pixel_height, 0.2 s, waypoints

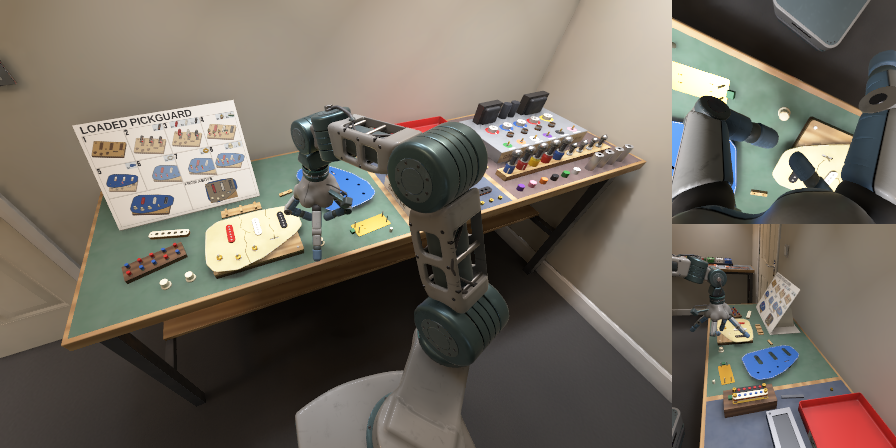R -46 560 534, 0 100 0, -100 0 -2, 24, tips 0 -22 128, 124 0 138, 0 22 128, -124 0 138. Base. Head -13 47. Camera 646, 0 73 69, 100 0 0

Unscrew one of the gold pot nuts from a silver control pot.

R318222087500500500502t500498504i499500502m500502504r500500500 B500500500
